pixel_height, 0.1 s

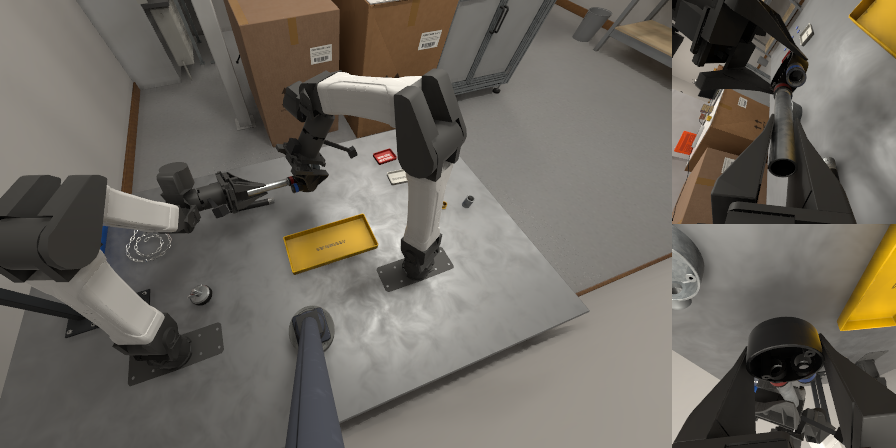R -79 533 461, -44 86 -26, 50 -1 -87, 64. L -192 511 409, 85 19 49, 5 90 -42, 19. Camera 630, 0 86 51, 100 0 0

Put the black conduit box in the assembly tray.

R306179096500500500490 L261189117542509524490
